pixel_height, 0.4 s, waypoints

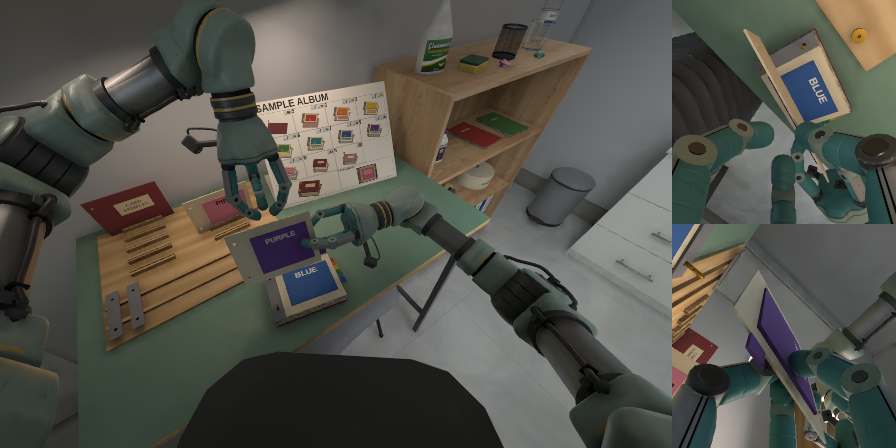R -58 407 341, -92 2 -39, 7 -98 -21, 0, tips 0 -7 146, 10 6 147, -6 2 145. L -125 315 335, 10 97 -24, -37 26 89, 19, tips 0 18 147, 15 -8 147, -15 -9 146. Base. Camera 559, 0 73 69, 100 0 0

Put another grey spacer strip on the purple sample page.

R317244133461505479519t500519488i473484480m524488482 L257211237499490503525t500512500i511493500m489494501 B500500500
